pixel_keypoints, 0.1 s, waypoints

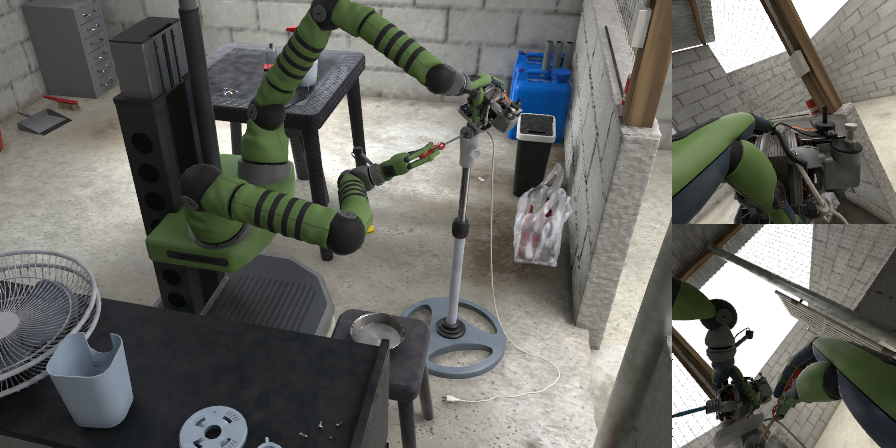R 266 -221 1817, 84 -48 25, 38 19 -90, 11, tips 7 33 147, 22 51 142, 6 68 143. L 441 -330 1833, 41 56 73, -62 75 -23, 83, tips 14 8 143, 23 -94 143, 6 -86 143. Camera 1712, -3 -83 -56

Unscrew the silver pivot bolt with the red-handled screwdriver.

R558411500589383498593384504t505526496i500500500m500473487 L640283499641343500659312498t503467502i498515502m500519494
